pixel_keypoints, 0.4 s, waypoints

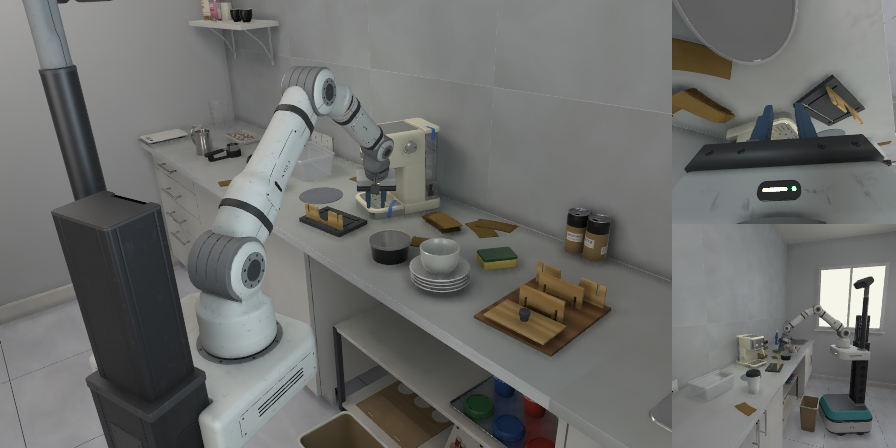R 118 -61 1641, 3 66 75, -100 1 3, 30. Base. Camera 758, -6 -91 -41

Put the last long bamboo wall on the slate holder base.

R561434466576480460559476473 B500500500
